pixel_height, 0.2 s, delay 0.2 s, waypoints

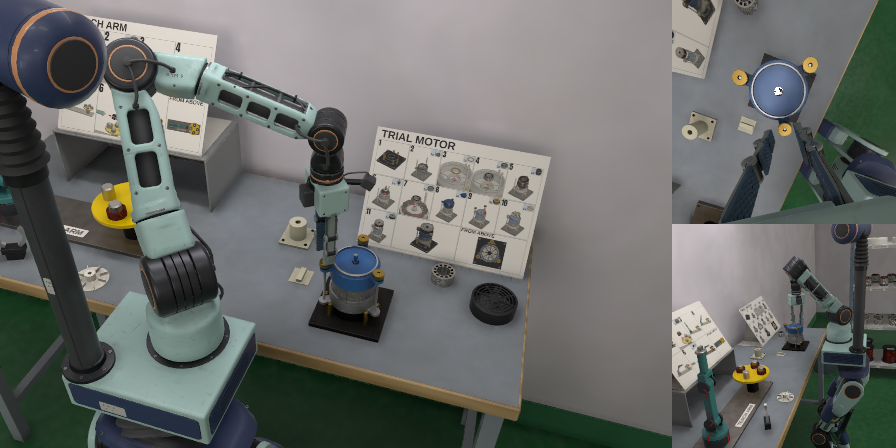R 5 861 989, 0 100 1, 34 0 -94, 36. Base. Camera 1057, 2 63 78, 100 -3 0

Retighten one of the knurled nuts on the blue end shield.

R324254179500501500500 B499500500
